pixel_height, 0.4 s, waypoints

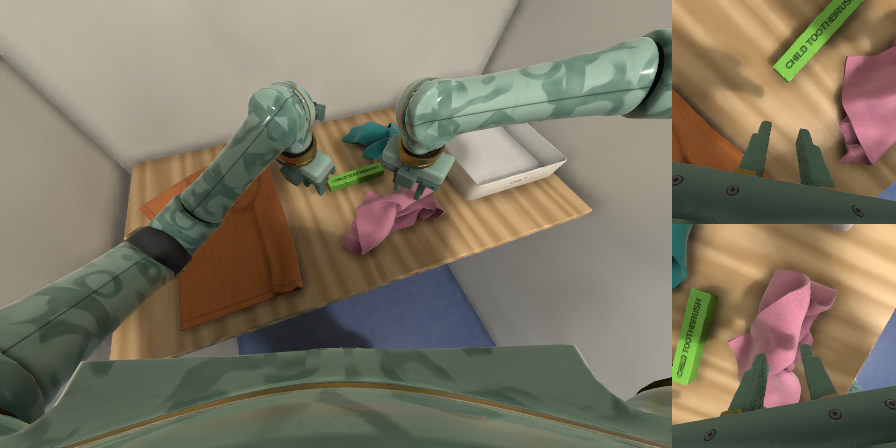R 154 406 321, 13 98 15, 83 -2 -56, 36. L -48 418 343, 13 97 19, 80 1 -60, 29. Base. Camera 514, 0 87 50, 100 0 0

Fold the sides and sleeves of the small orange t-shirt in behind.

R440173110506529498500 L341207095483525515500 B500500500
